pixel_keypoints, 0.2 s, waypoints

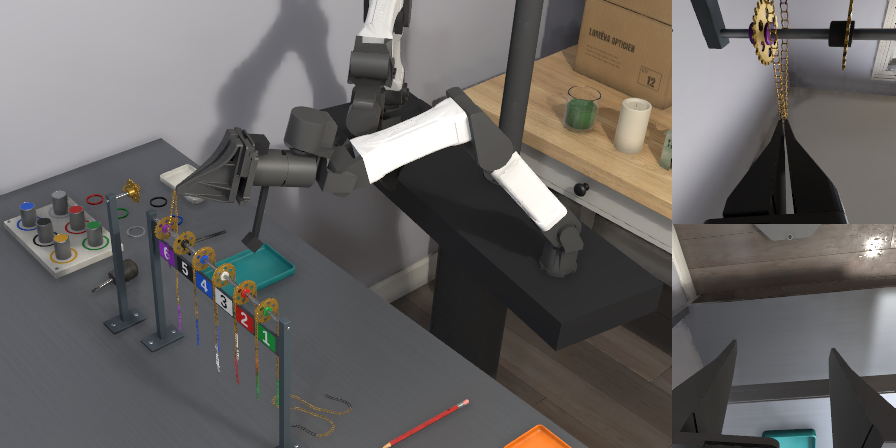R 88 -93 1949, -6 84 55, 50 50 -71, 75. L -226 -50 1499, -90 -1 -44, 37 53 -76, 2. Camera 1982, 3 -82 -57

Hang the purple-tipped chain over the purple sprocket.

R550344500 L426448506353453508349444506
